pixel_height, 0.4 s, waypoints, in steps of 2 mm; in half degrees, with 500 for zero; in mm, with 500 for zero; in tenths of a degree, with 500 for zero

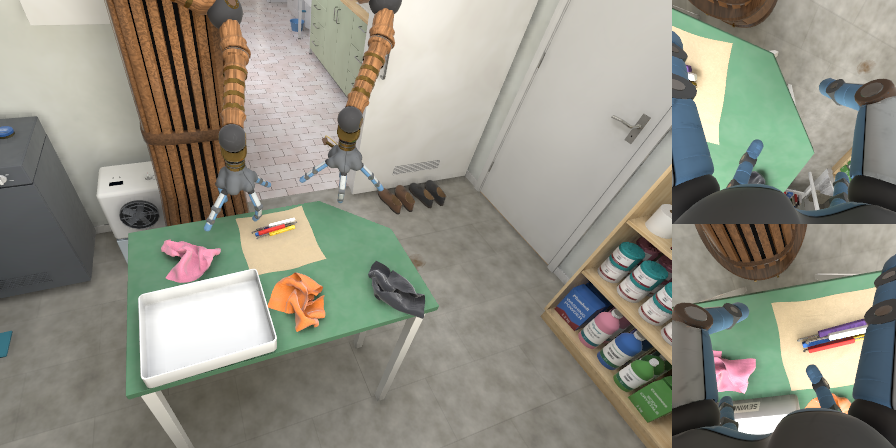R -247 923 973, 0 100 0, 83 0 -56, 125, tips 0 -77 179, 144 0 159, 0 67 179, -146 0 157. L 105 900 1097, 0 100 0, 5 0 100, 121, tips 0 77 179, 146 0 158, 0 -64 179, -146 0 158. Base. Camera 1860, 7 70 71, 100 -9 0

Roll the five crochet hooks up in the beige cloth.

R239206467500482499467t500517500i502500498m500480500r499500500 L334187478500524500467t500483500i500500500m500519500r500500500 B500500500
